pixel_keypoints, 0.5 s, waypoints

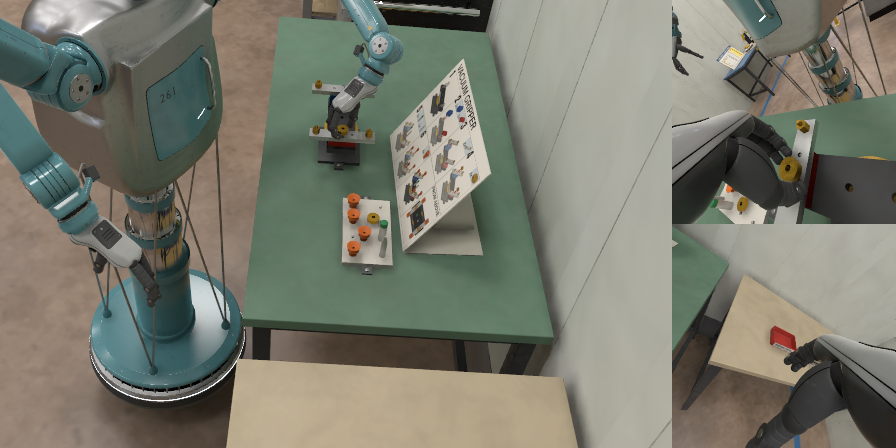R -357 98 1313, -8 69 72, 88 39 -27, 96, tips 15 -12 123, 21 106 124, 4 106 125. L 18 -238 1910, -8 69 72, 71 -47 52, 36, tips 15 -21 124, 21 -72 125, 4 -73 126. Base. Camera 2198, 8 -69 -72

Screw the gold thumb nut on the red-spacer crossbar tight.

R282513500 L510297500513350498499361501t500496500i500504500m501505499 B500500500
